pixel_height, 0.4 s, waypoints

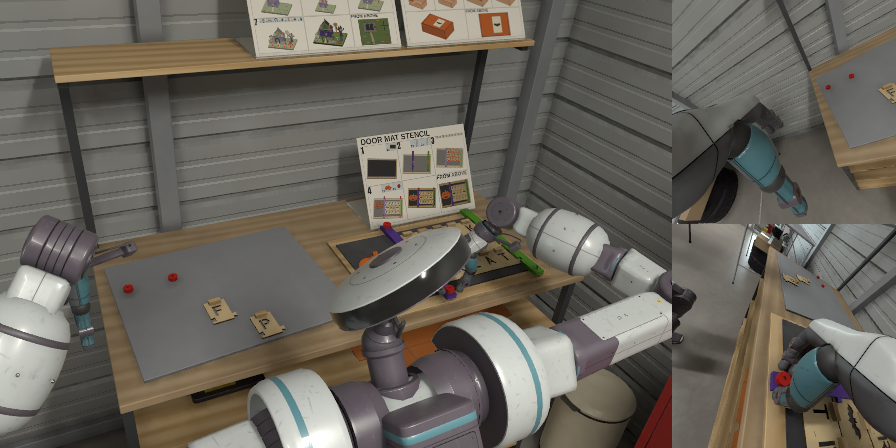R 370 972 1272, 0 100 0, -100 0 -9, 31, tips 21 32 153, 30 84 154, 6 84 154. L -430 718 795, -1 100 0, 66 0 -75, 119, tips 21 14 152, 30 -130 154, 6 -130 154. Base. Camera 1021, 3 53 85, 100 -6 0

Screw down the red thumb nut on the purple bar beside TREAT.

R449285050500501500483t500508500i500492500m500492500 L071318303 B500500500
